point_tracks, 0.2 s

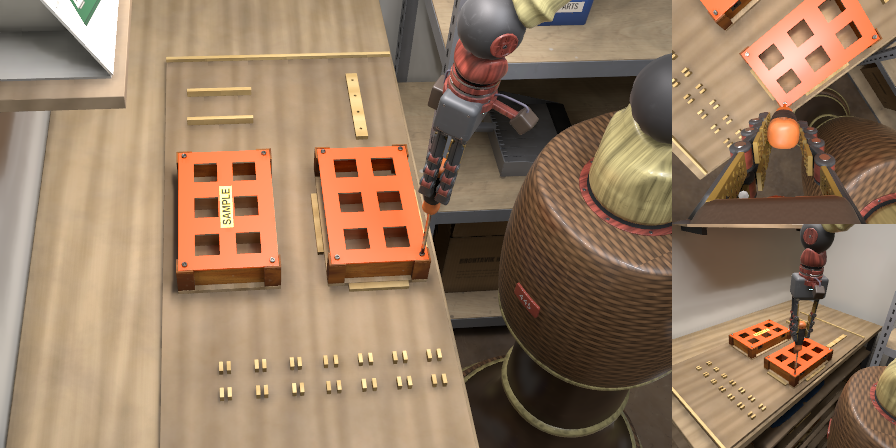R 152 -65 1346, -12 63 77, 48 -64 60, 31. Base. Camera 1208, 5 -65 -75
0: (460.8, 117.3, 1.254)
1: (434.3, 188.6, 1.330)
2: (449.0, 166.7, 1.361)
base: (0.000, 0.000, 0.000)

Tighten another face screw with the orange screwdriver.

0: (457.9, 122.0, 1.254)
1: (431.1, 186.4, 1.339)
2: (449.2, 176.4, 1.355)
